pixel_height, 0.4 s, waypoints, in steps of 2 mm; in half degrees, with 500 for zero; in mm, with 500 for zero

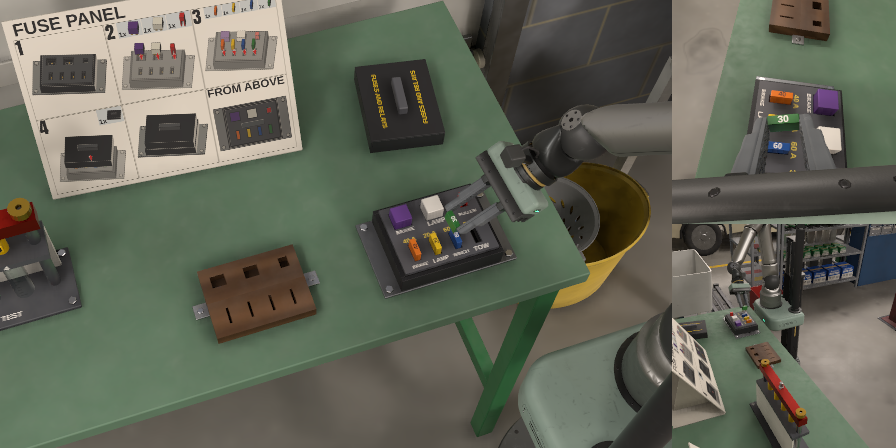R 208 1224 752, -71 68 -20, -44 -19 88, 28. Camera 2161, 2 86 52, 100 -2 0

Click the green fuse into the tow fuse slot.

R486216455478514494490
